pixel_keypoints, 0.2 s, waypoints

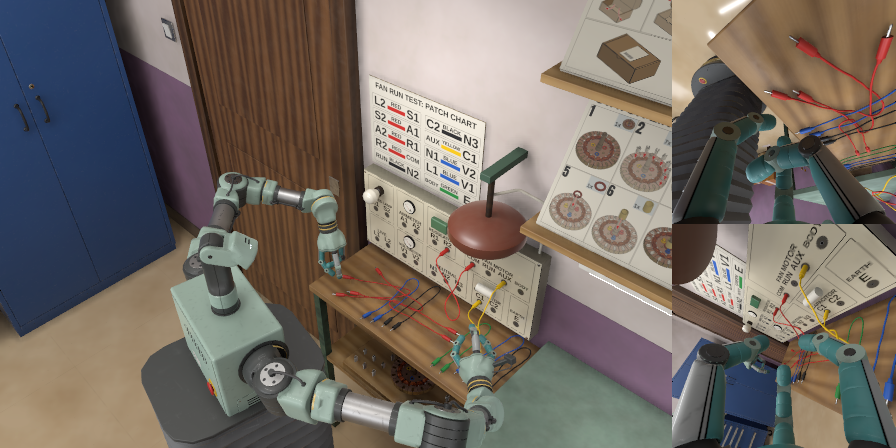R 355 293 1731, 4 -63 77, 8 77 63, 39, tips 0 -28 146, 24 14 146, -24 14 147. L 7 154 2123, 20 91 38, 77 -38 52, 29, tips 0 -29 103, 16 -10 146, -17 -10 147. Base. Camera 1551, -7 -77 -63

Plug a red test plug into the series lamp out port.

R639720500634653499633679501t500500500i500500500m500499499 L486517505502563498490570508t500500500i500500500m500500500 B500500500
